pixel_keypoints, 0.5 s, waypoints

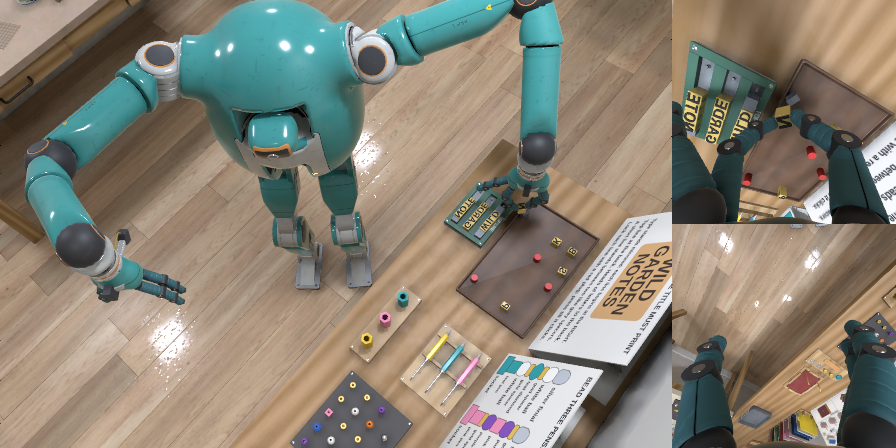R -373 138 1132, 12 45 89, 99 -5 -11, 126, tips 0 -75 146, 12 74 147, -12 74 147. L 449 -51 1416, 15 45 88, 94 20 -26, 57, tips 0 15 146, 12 -104 128, -12 -13 147. Base. Camera 1361, -12 -44 -89

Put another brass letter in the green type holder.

R279571501 L659408525662463519647437525t500495498i500500501m500508497 B500500500
